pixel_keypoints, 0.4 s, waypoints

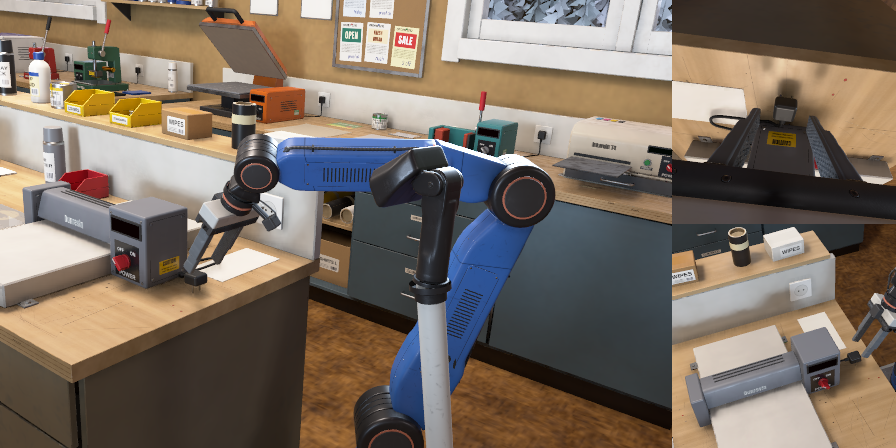R -274 77 1365, -47 69 54, -59 20 -78, 64. Camera 585, 7 -95 -30

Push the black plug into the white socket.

R380520518372569516345583521
